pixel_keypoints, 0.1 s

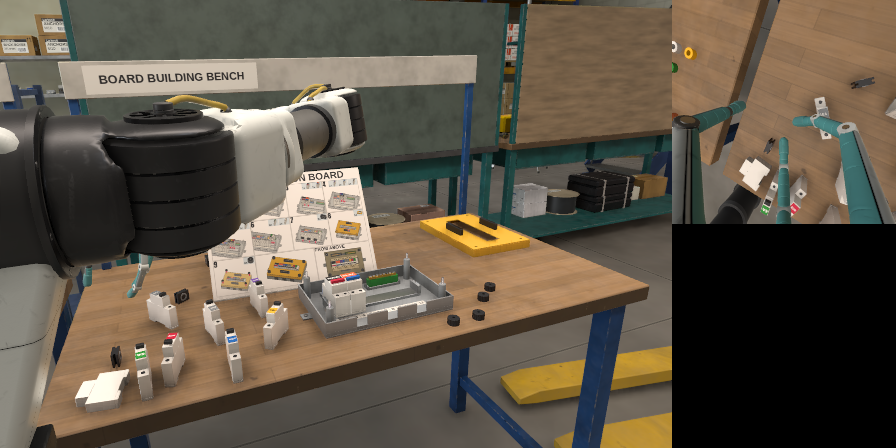R -420 126 907, -26 93 26, 94 18 27, 64, tips 0 -72 200, 19 11 200, -19 11 200. Base. Camera 497, -3 -95 -30

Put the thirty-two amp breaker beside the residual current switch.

R339503523317577544356592504t500500500i500500500m500500500 B500500500
